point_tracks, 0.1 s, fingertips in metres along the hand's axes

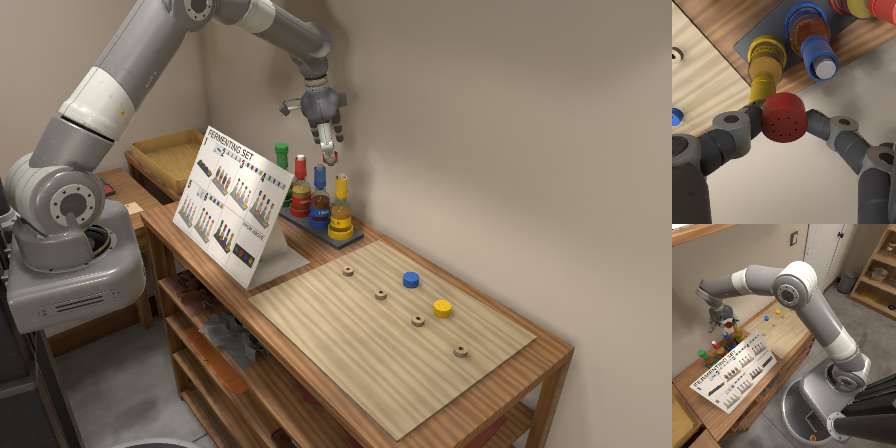R -16 -185 1399, 16 83 53, -4 -53 85, 29, tips 0 -27 175, 30 105 172, 0 25 177, -30 100 175. Base. Camera 796, 1 -86 -50
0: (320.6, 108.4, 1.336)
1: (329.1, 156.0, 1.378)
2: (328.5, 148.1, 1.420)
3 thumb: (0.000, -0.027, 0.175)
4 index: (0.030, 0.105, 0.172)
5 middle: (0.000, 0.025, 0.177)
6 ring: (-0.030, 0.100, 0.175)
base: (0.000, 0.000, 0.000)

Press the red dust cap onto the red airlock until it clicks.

0: (307.7, 103.5, 1.370)
1: (316.2, 148.9, 1.419)
2: (316.3, 143.5, 1.448)
3 thumb: (0.000, 0.004, 0.161)
4 index: (0.030, 0.108, 0.170)
5 middle: (0.000, -0.023, 0.151)
6 ring: (-0.030, 0.099, 0.175)
